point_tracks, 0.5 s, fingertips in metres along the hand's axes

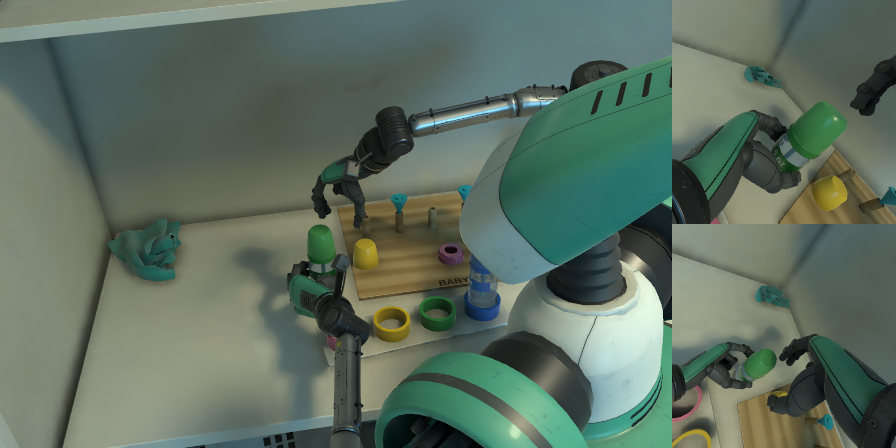R 9 -15 1217, 5 81 59, -83 -30 48, 57, tips 15 11 124, 24 82 126, 6 83 125, -10 40 66, -21 39 60. L -30 93 1290, 27 -26 92, 96 10 -26, 46, tips 16 -11 124, 25 -72 125, 6 -73 125, -10 -43 56, -22 -42 51. Base. Camera 883, -6 -82 -57
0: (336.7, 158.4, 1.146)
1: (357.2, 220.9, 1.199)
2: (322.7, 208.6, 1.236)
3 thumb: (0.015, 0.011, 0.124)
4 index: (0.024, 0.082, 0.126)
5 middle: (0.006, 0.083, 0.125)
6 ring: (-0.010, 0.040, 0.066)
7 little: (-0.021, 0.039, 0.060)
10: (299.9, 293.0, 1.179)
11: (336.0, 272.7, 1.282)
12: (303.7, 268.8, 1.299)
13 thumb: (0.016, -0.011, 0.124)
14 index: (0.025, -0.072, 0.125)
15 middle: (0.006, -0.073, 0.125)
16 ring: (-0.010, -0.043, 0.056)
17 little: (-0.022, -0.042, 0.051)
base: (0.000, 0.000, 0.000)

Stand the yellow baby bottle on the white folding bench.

0: (407.3, 149.8, 1.161)
1: (425.1, 212.0, 1.212)
2: (389.4, 200.3, 1.250)
3 thumb: (0.014, 0.010, 0.124)
5 middle: (0.007, 0.083, 0.125)
6 ring: (-0.010, 0.041, 0.065)
7 little: (-0.021, 0.039, 0.059)
10: (305.5, 284.1, 1.161)
11: (338.2, 263.8, 1.265)
12: (313.0, 260.8, 1.278)
13 thumb: (0.012, -0.032, 0.121)
14 index: (0.024, -0.063, 0.123)
15 middle: (0.005, -0.063, 0.123)
16 ring: (-0.011, -0.042, 0.056)
17 little: (-0.021, -0.042, 0.051)
